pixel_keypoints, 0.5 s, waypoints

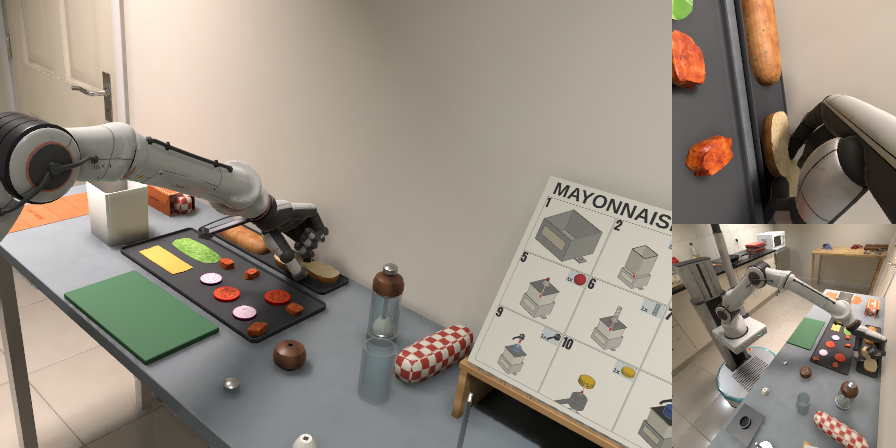R -58 102 1319, 50 82 27, 16 -39 91, 15, tips 24 41 155, 25 91 157, 9 62 106, -14 57 94, -30 55 84. Base. Camera 632, 8 -91 -40

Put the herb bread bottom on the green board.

R444499500471571502474563496t501505499i501493499m500500500r500500500l500500500 B500500500
